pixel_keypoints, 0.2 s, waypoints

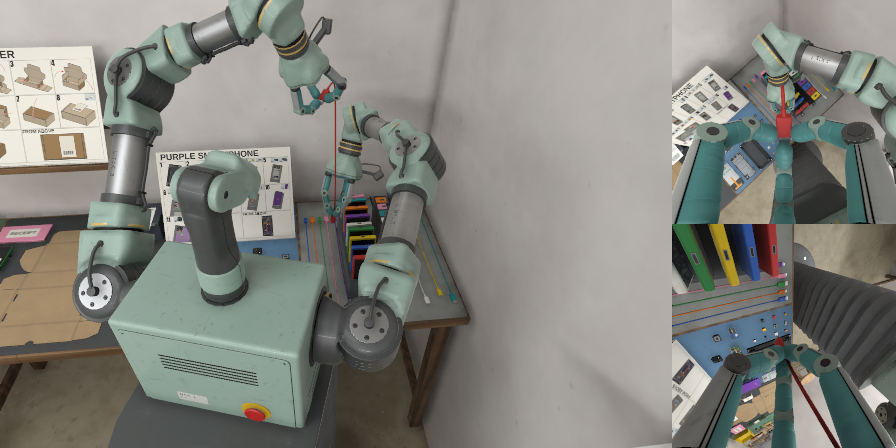R -3 -36 1141, -24 94 23, -43 11 -90, 0, tips 0 -7 147, 6 3 148, -7 3 148. L -31 -249 892, 28 39 88, 96 -7 -28, 13, tips 0 17 133, 14 -8 133, -10 -6 130. Base. Camera 1002, 2 -75 -66

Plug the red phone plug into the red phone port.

R509411501499477501496478501t500509495i487494492m515492490 L464254500489316502480318498t500497498i497505497m500500500 B500500500
